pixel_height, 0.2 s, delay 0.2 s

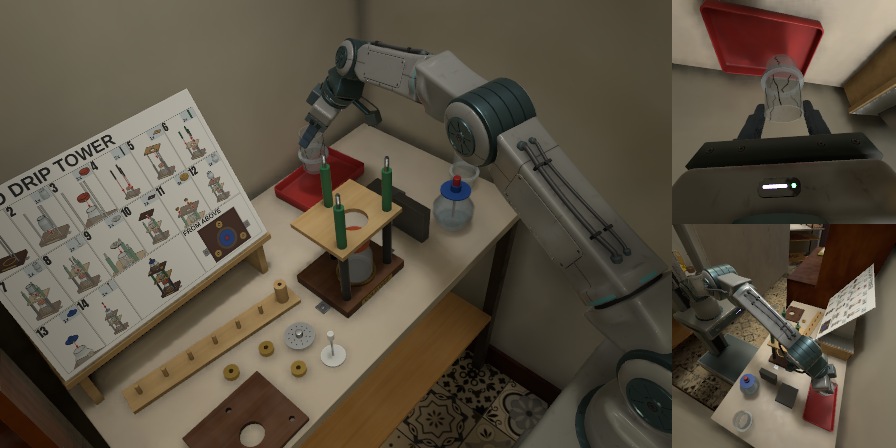R -99 675 957, -49 85 21, -42 -1 -91, 53. Camera 844, -5 70 71, 100 7 0

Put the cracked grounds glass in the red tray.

R310133167500500500496
